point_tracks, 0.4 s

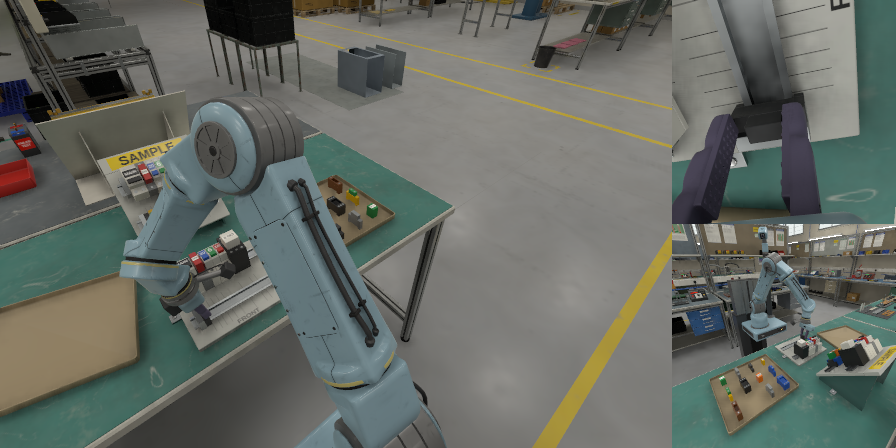R -283 188 700, 16 65 74, 63 51 -58, 31. Base. Camera 653, 0 -75 -66
0: (173.5, 281.7, 0.610)
1: (198.6, 302.7, 0.714)
2: (208.1, 318.5, 0.685)
base: (0.000, 0.000, 0.000)

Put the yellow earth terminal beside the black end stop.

0: (172.7, 273.1, 0.598)
1: (198.4, 295.8, 0.702)
2: (208.1, 311.5, 0.672)
